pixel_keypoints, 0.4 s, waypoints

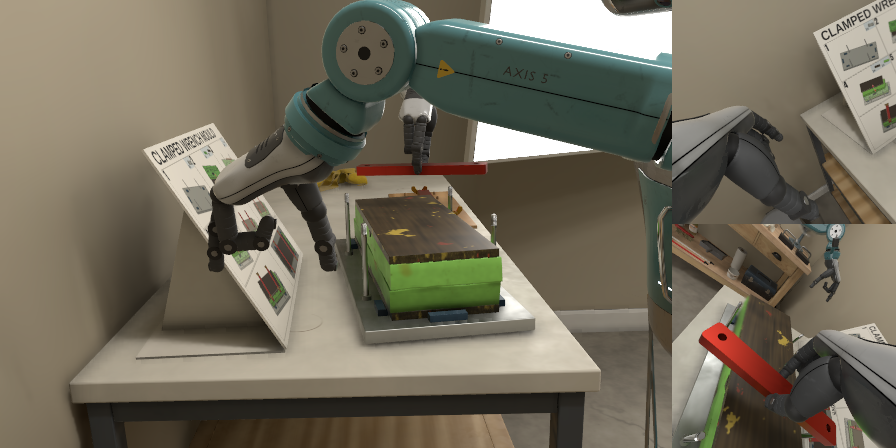R 144 -102 1019, 5 97 24, -37 24 -89, 12, tips 15 28 124, 16 66 125, 6 45 63. L -60 32 552, 6 83 55, 100 -1 -9, 62, tips 15 5 124, 15 -99 125, 6 -43 74. Base. Camera 1136, -5 -97 -24

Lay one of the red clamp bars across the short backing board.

R592295334591419336594423342t504532486i505468486m500500500 L417373499476549500394550499t500500500i500500500m500500500
